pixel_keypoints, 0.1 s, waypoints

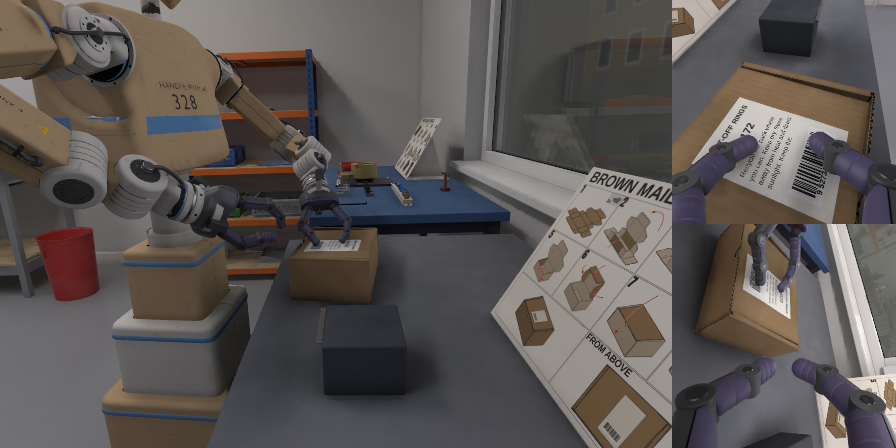R -108 10 714, 70 25 67, 59 -73 -34, 12, tips 0 -14 146, 0 14 147. L -16 32 891, 21 75 -62, -97 9 -21, 40, tips 0 28 146, 0 -29 146. Base. Camera 364, -3 -96 -26

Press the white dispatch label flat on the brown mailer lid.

R375479501432519502443496499i500500499 L477464503474526505498521503t500499500i500501500 B500500500
